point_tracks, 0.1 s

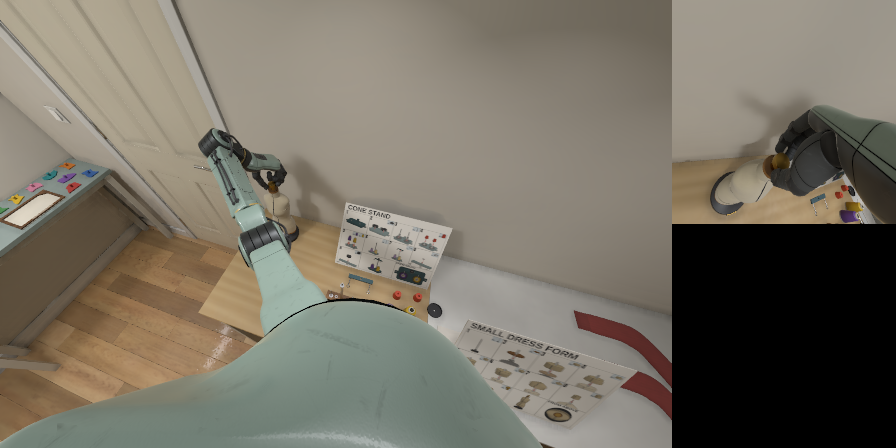R -249 -158 889, 0 59 81, 82 -46 34, 25, tips 18 33 149, 31 78 150, 8 77 150, -13 52 67. Base. Head 12 54. Camera 983, 0 -58 -81
0: (262.5, 156.5, 0.792)
1: (264.9, 184.4, 0.882)
2: (275.6, 179.7, 0.897)
3: (0.018, 0.033, 0.149)
4: (0.031, 0.078, 0.150)
5: (0.008, 0.077, 0.150)
6: (-0.013, 0.052, 0.067)
base: (0.000, 0.000, 0.000)
head: (0.201, 0.948)

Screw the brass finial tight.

0: (262.4, 156.5, 0.792)
1: (264.4, 184.7, 0.881)
2: (276.1, 179.5, 0.898)
3: (0.019, 0.032, 0.149)
4: (0.031, 0.081, 0.150)
5: (0.008, 0.080, 0.150)
head: (0.202, 0.948)
